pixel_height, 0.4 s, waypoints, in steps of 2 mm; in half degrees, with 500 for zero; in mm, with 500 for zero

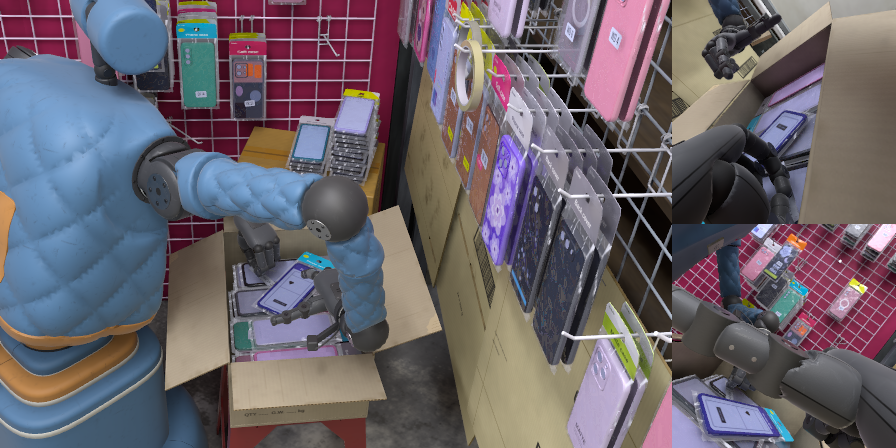R 24 1039 1142, -20 82 54, -28 -58 77, 43, tips 125 10 37, 28 100 125, 6 41 65, -13 37 60. L -102 1129 1319, 12 98 -15, -63 19 75, 0, tips 17 -41 105, 24 -51 108, 6 -44 69, -13 -41 61. Camera 1684, 3 60 80, 100 -6 0

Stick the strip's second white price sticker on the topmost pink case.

R317298323500500500499t500500500i500500500m500500500r500500500 L258270279504499503500t500501501i500502500m500500500r500500500
